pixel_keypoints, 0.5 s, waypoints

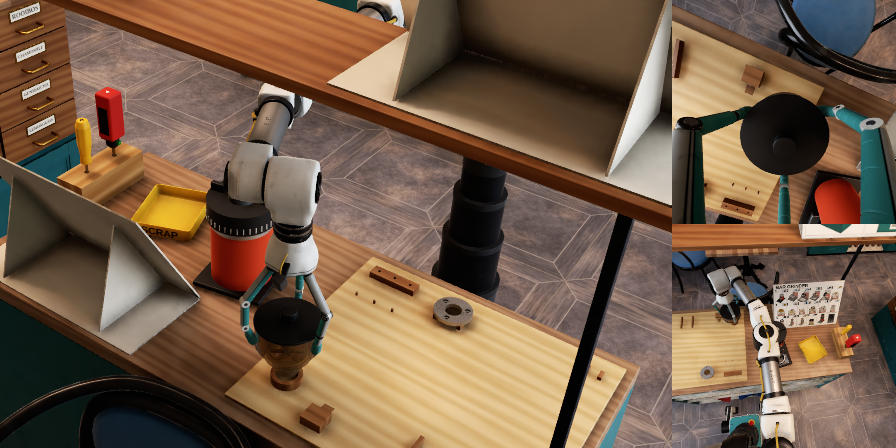R -78 178 1519, -6 81 58, -75 -42 51, 104, tips 0 -58 199, 51 30 200, -50 30 200. Base. Camera 1991, 6 -81 -58

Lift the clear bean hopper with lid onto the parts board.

R454581503476688506429641501t500525498i469478496m531480496 B500500500
